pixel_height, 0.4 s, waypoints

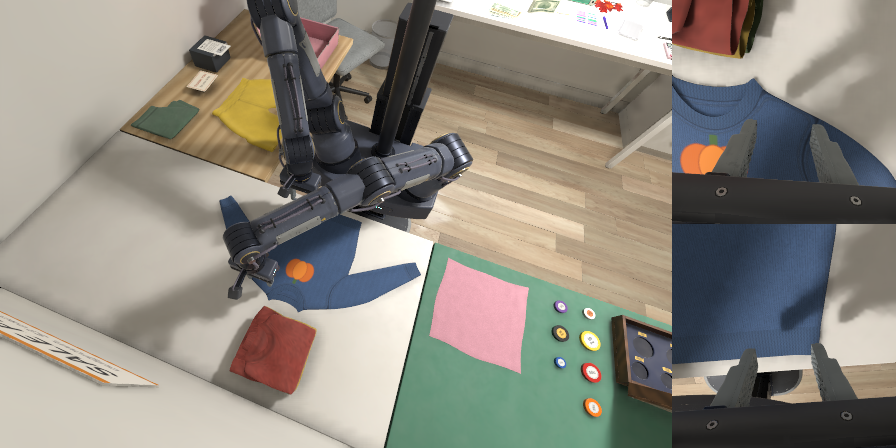R -62 809 537, 0 100 0, -94 0 35, 48. L -161 811 274, 0 100 0, -94 0 35, 48. Base. Camera 864, 5 87 48, 100 -6 0

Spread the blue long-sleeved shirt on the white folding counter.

R302203016499500500500 L262280014 B500500500
